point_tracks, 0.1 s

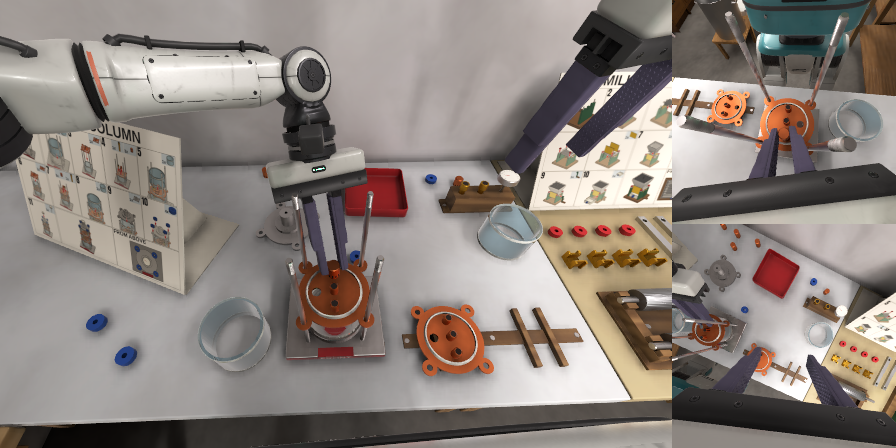R 255 -86 333, -5 52 85, 94 -25 21, 83. L -5 60 441, 15 92 37, -95 23 -19, 20. Base. Head -4 51. Camera 523, 0 -63 -78
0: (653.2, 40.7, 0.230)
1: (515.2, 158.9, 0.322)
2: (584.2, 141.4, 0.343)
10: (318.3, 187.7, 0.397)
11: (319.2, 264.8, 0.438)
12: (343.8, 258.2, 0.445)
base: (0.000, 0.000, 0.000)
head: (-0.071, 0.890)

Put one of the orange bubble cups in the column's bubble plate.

0: (652.8, 40.6, 0.230)
1: (515.2, 158.9, 0.322)
2: (584.1, 141.3, 0.343)
10: (318.6, 191.7, 0.403)
11: (321.2, 266.9, 0.445)
12: (341.9, 261.3, 0.451)
